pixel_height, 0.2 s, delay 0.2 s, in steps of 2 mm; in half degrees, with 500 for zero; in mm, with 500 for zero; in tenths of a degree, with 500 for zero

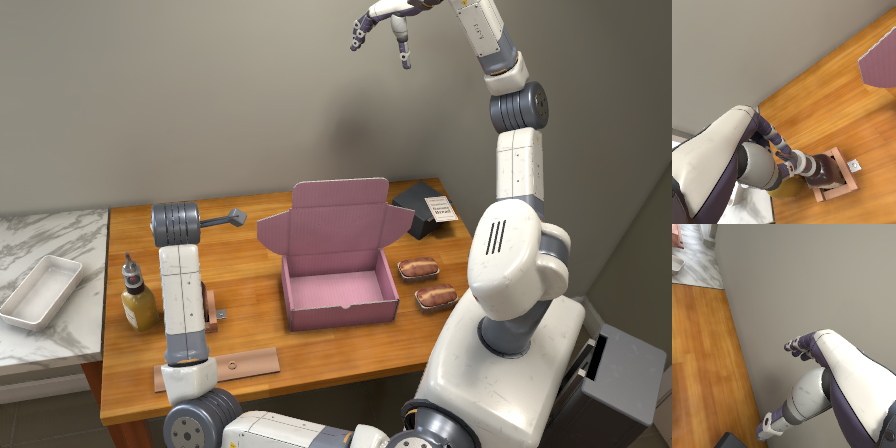R 139 545 1050, 0 100 0, -85 0 52, 96, tips 15 -12 123, 21 106 124, 4 106 125, -13 107 122, -28 104 102. L -217 845 745, 0 100 1, 32 1 -95, 1, tips 15 -35 124, 16 -57 125, 7 -44 69, -10 -41 61, -21 -40 56. Base. Camera 1900, 6 70 71, 100 -9 0

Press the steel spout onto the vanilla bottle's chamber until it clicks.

R381053677500500500500 L187263516498500499499t501494498i501506498m500500500r500500500l500500500 B500500500
